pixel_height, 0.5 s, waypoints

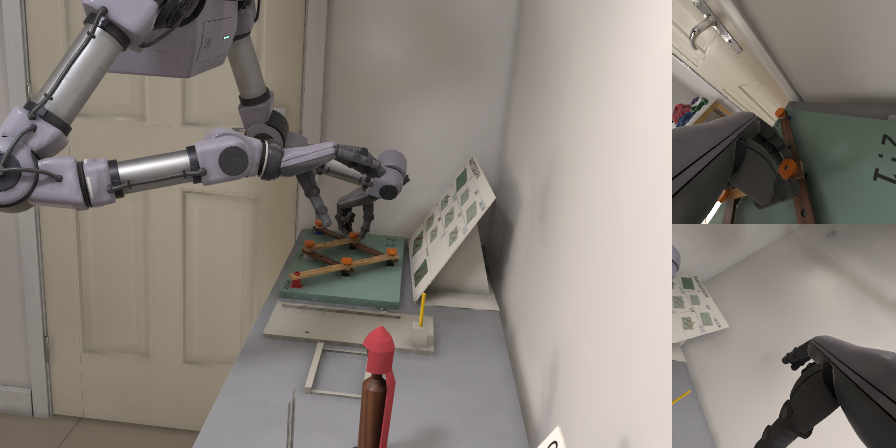R 43 344 1202, 71 71 0, 65 -64 41, 96, tips 15 -12 123, 26 105 124, 5 106 125, -16 106 122, -40 102 103. L 87 625 1848, 0 100 1, 78 1 -63, 28, tips 15 -26 124, 22 -69 125, 5 -69 125, -11 -40 66, -27 -38 59. Base. Camera 690, 2 31 95, 100 -6 0

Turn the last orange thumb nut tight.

R349195346i500500500m500500500r500500500 L354231065499522500481t501482496i499510498m500509497r500500498l500500499 B500500500
